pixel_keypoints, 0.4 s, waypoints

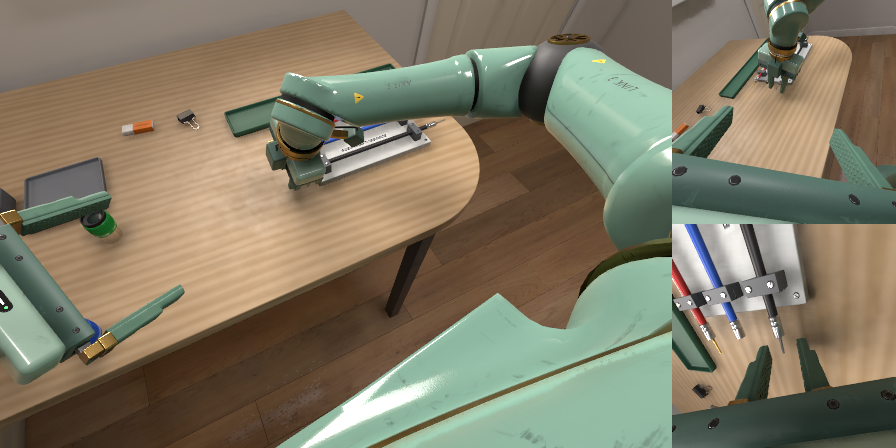R -83 -91 618, -23 25 94, 39 91 -15, 30. L -205 26 344, 48 -38 79, 62 79 1, 110. Camera 1299, 0 -55 -84

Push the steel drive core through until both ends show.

R463323332448368366460408364 L144646497
